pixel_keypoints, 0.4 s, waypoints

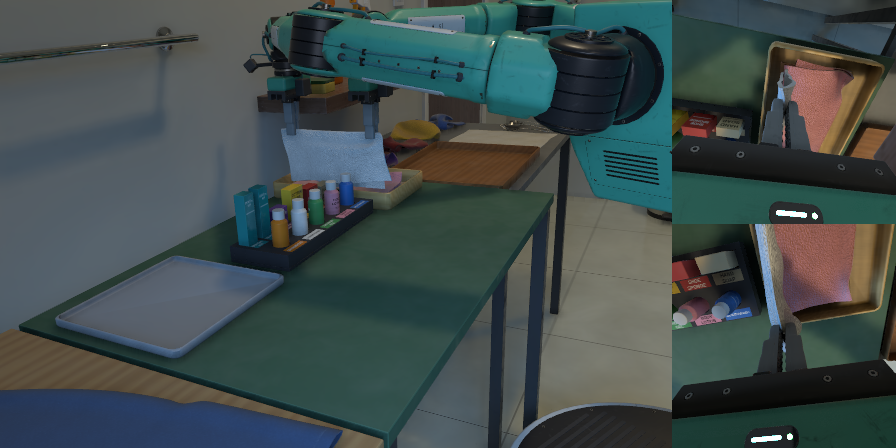R 75 -193 1322, 5 94 34, 48 -32 82, 5. L -97 -214 1420, 5 94 33, 48 -31 82, 4. Base. Camera 1173, -6 -94 -33

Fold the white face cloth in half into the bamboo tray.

R538296519537382518542379518 L456294511464370513459373518 B500499500
